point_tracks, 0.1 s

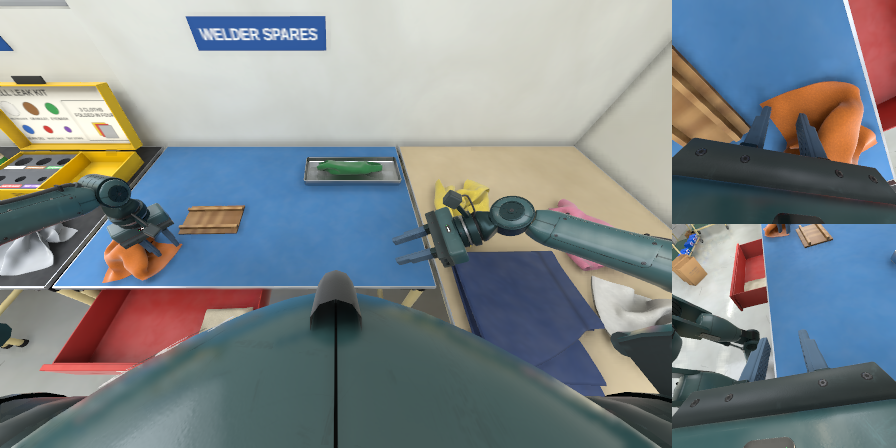R 144 58 499, -82 34 45, 1 -79 61, 41. L -469 62 617, -1 62 78, -71 55 -44, 36. Base. Head 0 52. Camera 1337, 0 -62 -78
0: (457.2, 231.3, 0.445)
1: (402.0, 261.1, 0.480)
2: (397.4, 237.6, 0.518)
10: (134.4, 217.7, 0.523)
11: (153.9, 251.8, 0.604)
12: (175.2, 239.6, 0.629)
base: (0.000, 0.000, 0.000)
head: (0.000, 0.899)

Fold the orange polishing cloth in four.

0: (457.1, 231.2, 0.445)
1: (401.9, 261.0, 0.480)
2: (397.2, 237.5, 0.518)
10: (133.2, 218.1, 0.522)
11: (154.6, 251.5, 0.605)
12: (173.5, 240.5, 0.627)
